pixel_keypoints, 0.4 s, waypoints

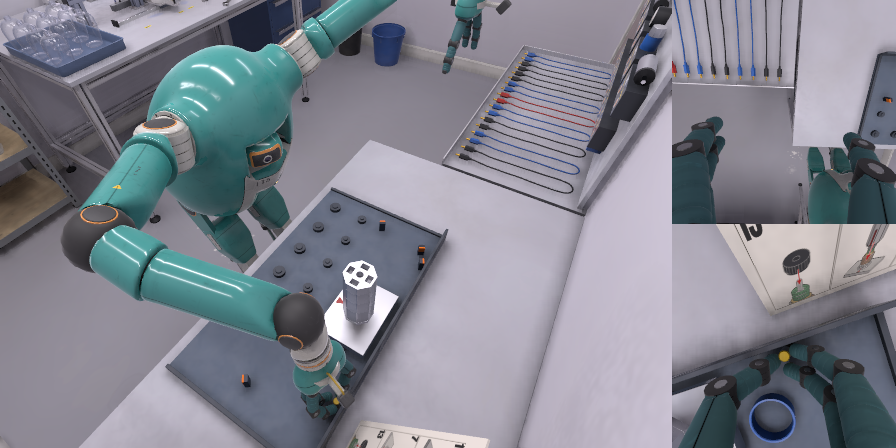R -4 301 658, 20 73 65, -76 53 -37, 5, tips 0 -12 146, 12 14 147, -12 6 146. L 296 -409 911, 2 65 76, -55 64 -54, 126, tips 0 75 145, 12 -74 147, -12 -74 147. Base. Camera 728, -2 -65 -76

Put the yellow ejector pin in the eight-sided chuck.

R481705500501750499493761502t500510496i500492497m500496497 B500500500
